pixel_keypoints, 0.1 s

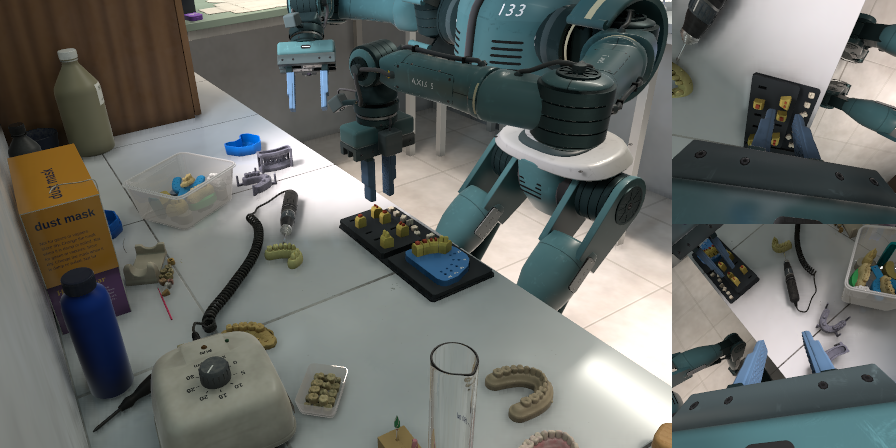R -53 -232 1171, 4 99 -17, -100 4 4, 50. L 71 -56 994, 7 87 49, 85 -31 42, 25. Base. Camera 515, -6 -87 -49

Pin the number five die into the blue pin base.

R470234500 L538353508551449507529461508 B500500500
